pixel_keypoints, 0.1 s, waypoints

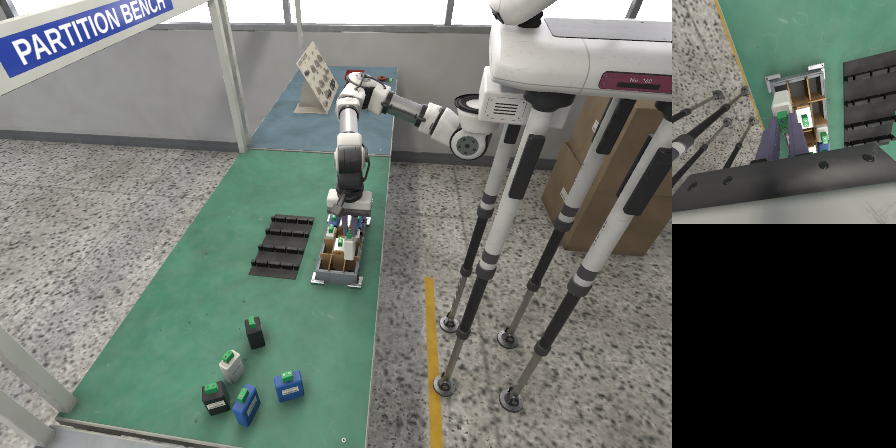R 37 19 1010, 2 76 65, -99 -8 13, 12. Base. Camera 852, -2 -76 -64

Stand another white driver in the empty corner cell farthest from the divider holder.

R513460505516513505509511504 B500500500
